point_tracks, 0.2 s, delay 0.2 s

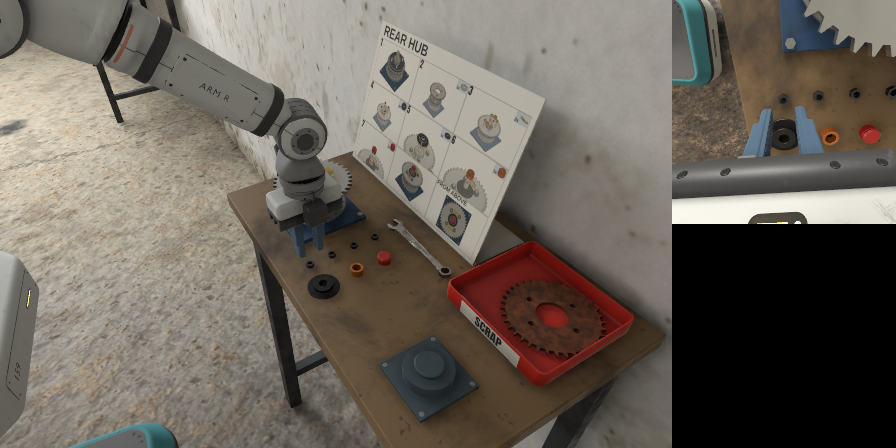R -46 37 812, 4 76 65, 86 -35 36, 23. Base. Camera 605, -4 -76 -65
0: (302.6, 187.7, 0.735)
1: (297.0, 249.2, 0.805)
2: (319.3, 239.9, 0.820)
base: (0.000, 0.000, 0.000)

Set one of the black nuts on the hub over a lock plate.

0: (303.1, 195.2, 0.743)
1: (297.7, 255.6, 0.812)
2: (319.8, 246.3, 0.828)
